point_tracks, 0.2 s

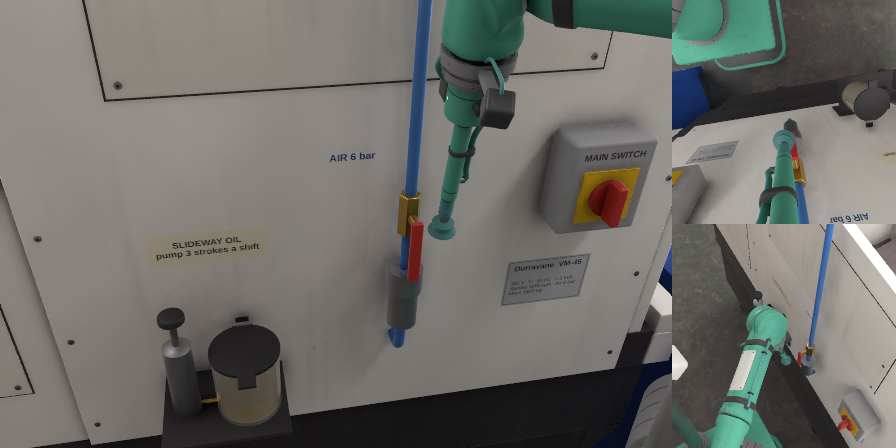R 124 7 718, -3 71 70, -98 11 -14, 40. Camera 1562, 0 -84 -55
0: (457.6, 147.8, 0.634)
1: (464.9, 226.5, 0.723)
2: (416.0, 232.0, 0.714)

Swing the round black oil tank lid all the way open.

0: (446.4, 178.4, 0.620)
1: (451.5, 248.9, 0.715)
2: (401.9, 254.2, 0.706)
